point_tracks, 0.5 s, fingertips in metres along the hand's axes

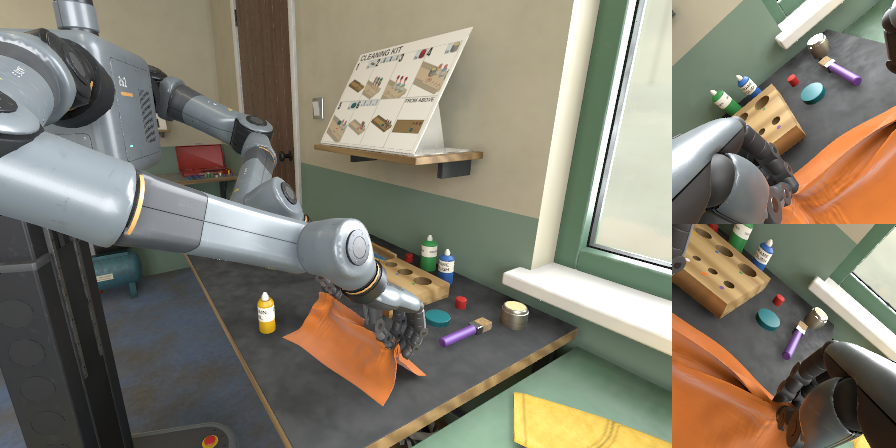R 82 193 577, 1 95 30, 85 -16 50, 0, tips 17 52 117, 25 63 124, 6 65 123, -14 61 121. L -10 135 716, 1 96 30, -85 16 -50, 0, tips 17 -52 117, 24 -56 124, 6 -53 123, -13 -50 121. Camera 417, -1 -96 -29
0: (388.9, 275.2, 0.541)
1: (381.3, 345.6, 0.572)
2: (391.0, 341.4, 0.582)
3 thumb: (0.017, 0.052, 0.117)
4 index: (0.025, 0.063, 0.124)
5 middle: (0.006, 0.065, 0.123)
6 ring: (-0.014, 0.061, 0.121)
10: (329.3, 233.7, 0.681)
11: (325.9, 292.1, 0.711)
12: (334.5, 289.5, 0.721)
13 thumb: (0.017, -0.052, 0.117)
14 index: (0.024, -0.056, 0.124)
15 middle: (0.006, -0.053, 0.123)
16 ring: (-0.013, -0.050, 0.121)

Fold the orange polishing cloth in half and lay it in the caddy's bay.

0: (392.1, 245.9, 0.539)
1: (384.0, 318.4, 0.569)
2: (393.8, 314.8, 0.579)
3 thumb: (0.022, 0.072, 0.105)
4 index: (0.023, 0.042, 0.116)
5 middle: (0.006, 0.057, 0.120)
10: (333.8, 209.6, 0.681)
11: (330.0, 269.1, 0.711)
12: (338.6, 266.9, 0.721)
13 thumb: (0.022, -0.072, 0.105)
14 index: (0.022, -0.036, 0.114)
15 middle: (0.006, -0.044, 0.119)
